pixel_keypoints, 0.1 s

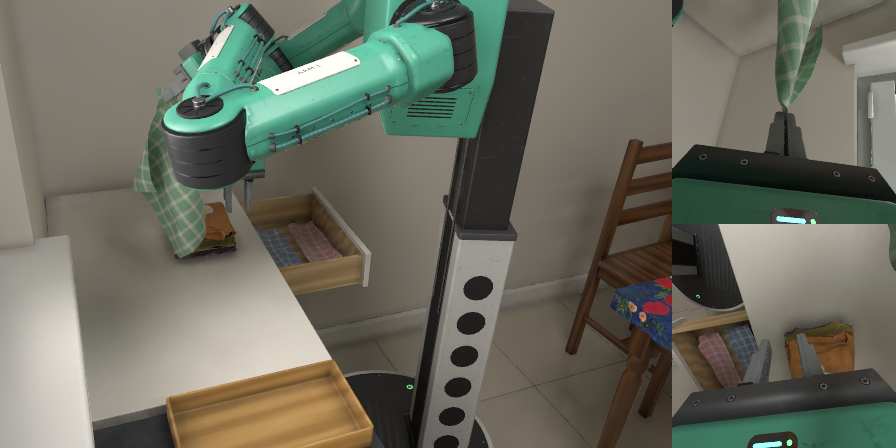R -223 -42 1476, -6 87 49, -92 13 -36, 33. L -310 -242 1209, -77 42 49, -28 46 -84, 2. Base. Camera 1633, 7 -87 -49

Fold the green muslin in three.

R402398500413469500391473500 L378254500332307502337303498 B507505552
